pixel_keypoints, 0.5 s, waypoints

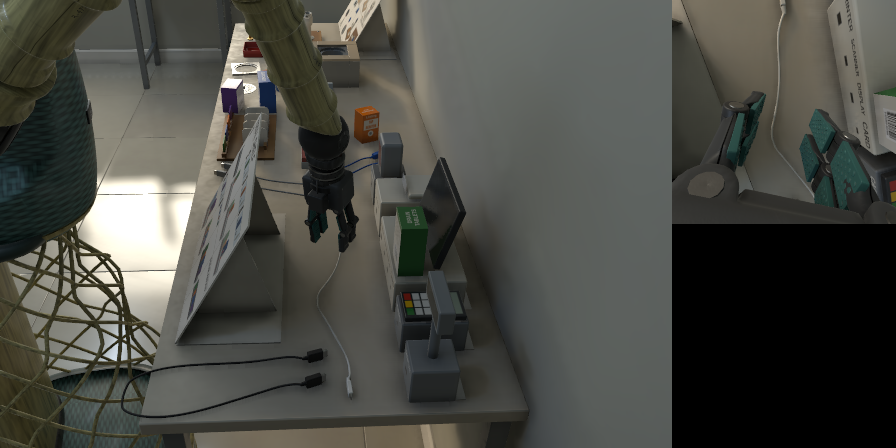R -6 18 1235, 6 73 68, 87 29 -39, 50. Base. Camera 853, 1 -82 -58

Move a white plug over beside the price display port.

R513394569496460557530463576 B500500500
